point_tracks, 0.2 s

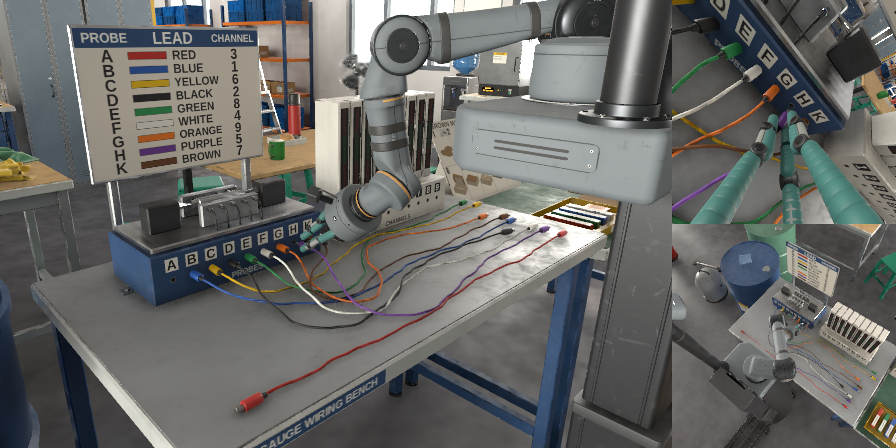R -59 40 1156, -56 37 74, -41 -90 14, 18. Base. Camera 480, 0 -94 -33
0: (338.9, 220.9, 1.067)
1: (311.5, 249.0, 1.154)
2: (304.6, 233.4, 1.159)
base: (0.000, 0.000, 0.000)

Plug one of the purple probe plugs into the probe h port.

0: (336.3, 221.1, 1.069)
1: (307.7, 245.4, 1.157)
2: (304.0, 237.1, 1.160)
